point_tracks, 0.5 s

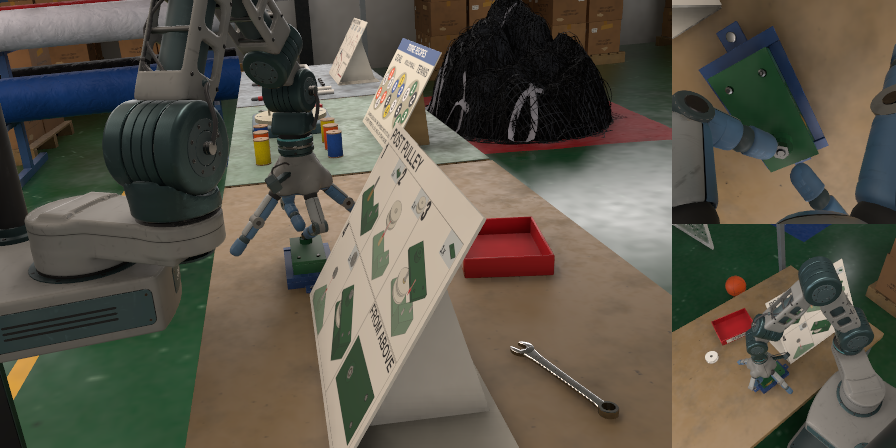R -53 30 1168, 8 94 34, -41 -28 87, 24, tips 0 -21 128, 123 0 139, 0 21 128, -123 0 139. Base. Camera 471, -8 -93 -35
0: (297.8, 174.0, 1.127)
1: (309.5, 244.1, 1.150)
2: (300.1, 236.4, 1.187)
3: (0.000, -0.021, 0.128)
4: (0.123, 0.000, 0.139)
5: (0.000, 0.021, 0.128)
6: (-0.123, 0.000, 0.139)
base: (0.000, 0.000, 0.000)

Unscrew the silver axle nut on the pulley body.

0: (298.0, 174.3, 1.127)
1: (296.2, 244.8, 1.152)
2: (312.8, 236.2, 1.184)
3: (0.000, -0.021, 0.127)
4: (0.123, 0.000, 0.138)
5: (0.000, 0.022, 0.127)
6: (-0.124, 0.000, 0.138)
